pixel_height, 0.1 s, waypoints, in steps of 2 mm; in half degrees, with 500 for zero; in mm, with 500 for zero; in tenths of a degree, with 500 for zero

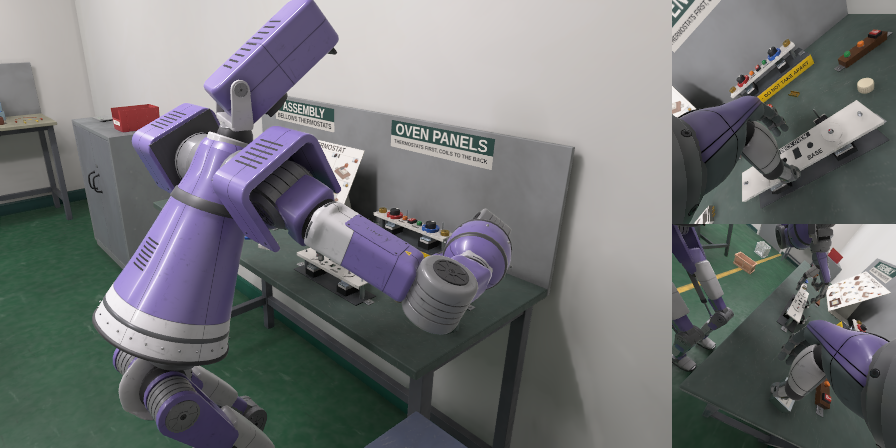R 223 585 1004, 0 100 0, -65 0 76, 37, tips 15 21 124, 24 73 125, 6 73 125, -10 40 66. L -12 599 1277, -1 100 2, -76 0 -64, 60, tips 14 -9 125, 24 -84 125, 6 -84 125, -10 -40 66. Base. Camera 1493, 0 37 93, 100 0 0

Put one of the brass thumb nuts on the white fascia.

R434297454500500500501t500499500m500500500r500500500 L331252446500500500501t500500500i500500500m500500500r500500500 B500501500
